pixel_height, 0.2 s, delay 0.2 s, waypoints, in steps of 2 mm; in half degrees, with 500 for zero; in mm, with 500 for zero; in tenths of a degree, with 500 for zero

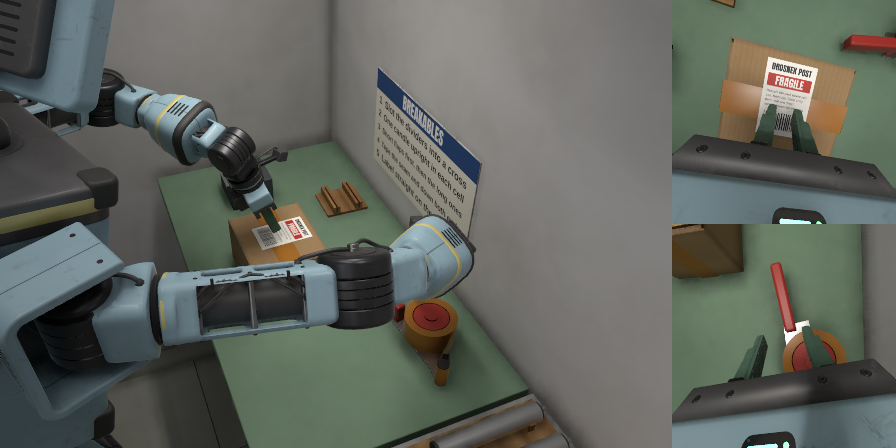R 144 885 889, -25 88 39, 85 1 53, 50. L -130 845 1051, 31 94 13, 39 0 -92, 22. Base. Camera 1794, 0 63 78, 100 -1 0

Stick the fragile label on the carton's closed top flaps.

R404290454 L264231464499501500500 B500501500
